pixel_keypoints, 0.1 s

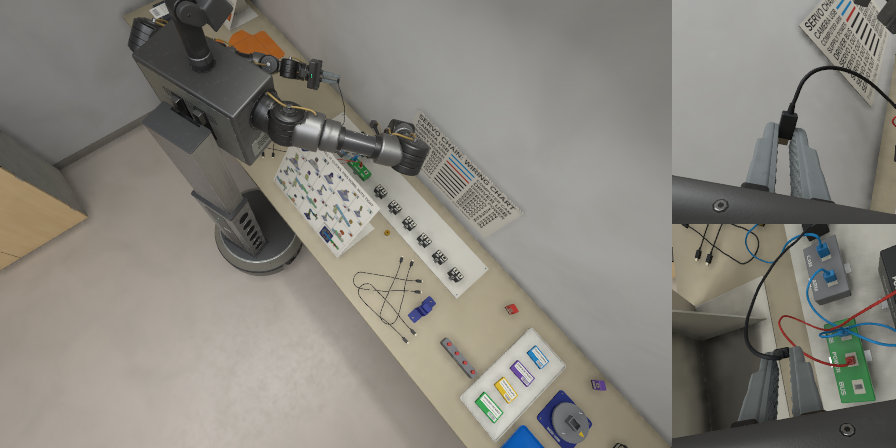R 92 -311 1504, -60 7 80, 70 -44 56, 12. L 4 -611 1468, 98 22 -1, -16 76 63, 12. Base. Camera 2284, 6 -32 -94

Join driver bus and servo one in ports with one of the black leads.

R540400513520411515522409510 L477279500504292497505285503 B500500500
